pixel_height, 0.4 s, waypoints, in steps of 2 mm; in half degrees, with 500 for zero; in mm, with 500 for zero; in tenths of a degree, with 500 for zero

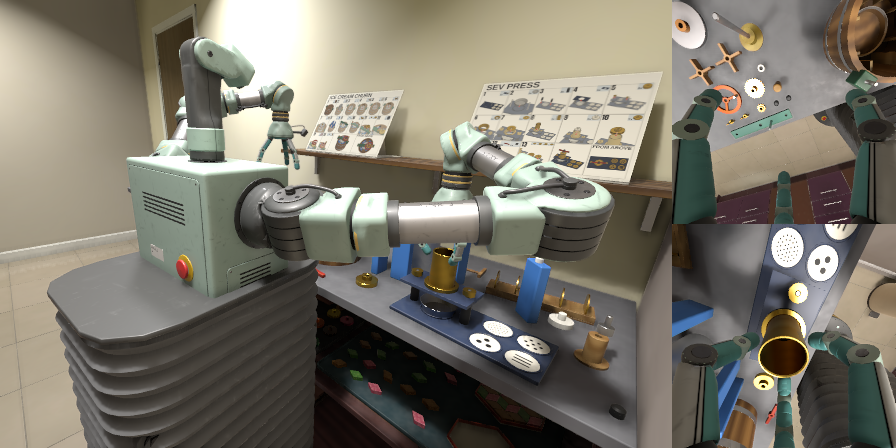R 261 251 652, 0 100 0, -84 0 -54, 63, tips 0 -40 146, 34 20 146, -34 20 146. L -200 118 1158, 0 100 0, 80 0 -60, 142, tips 0 82 147, 71 -41 147, -71 -41 147. Base. Camera 1213, 1 28 96, 100 -4 0

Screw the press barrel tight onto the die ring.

R445252481500379500501t500500500i499500500m500500500 L280163547 B500500500
